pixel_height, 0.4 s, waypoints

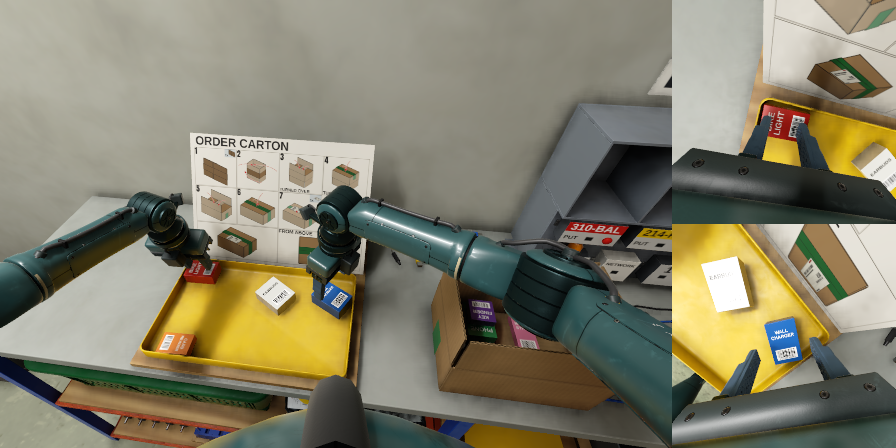R -10 558 410, -8 99 6, 59 0 81, 70. L -313 588 479, 3 97 24, 100 -1 -10, 36. Base. Head 0 44. Camera 656, 0 70 72, 100 0 0

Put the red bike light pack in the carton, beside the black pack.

R330280098500500500500 L198265059500500500500 B500500500
